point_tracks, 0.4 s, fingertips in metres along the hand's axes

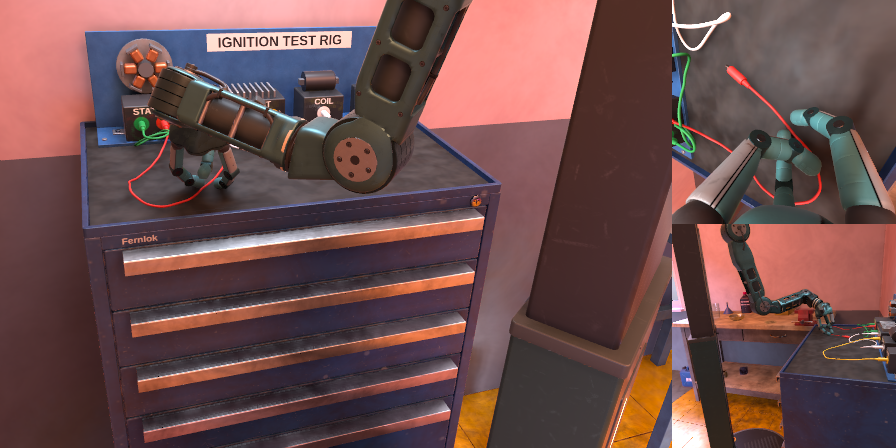R -206 -78 1072, -4 61 79, -6 79 -61, 27, tips 0 30 106, 15 9 152, -16 9 152. Base. Camera 1418, 5 -88 -47
0: (199.5, 121.4, 0.977)
1: (211.5, 164.6, 1.086)
2: (206.3, 186.0, 1.057)
3 thumb: (0.000, 0.030, 0.106)
4 index: (0.015, 0.009, 0.152)
5 middle: (-0.016, 0.009, 0.152)
base: (0.000, 0.000, 0.000)

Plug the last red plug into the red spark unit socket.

0: (200.3, 118.0, 0.976)
1: (213.6, 157.1, 1.092)
2: (206.0, 188.4, 1.049)
3 thumb: (0.000, 0.029, 0.105)
4 index: (0.031, 0.017, 0.157)
5 middle: (-0.031, 0.017, 0.157)
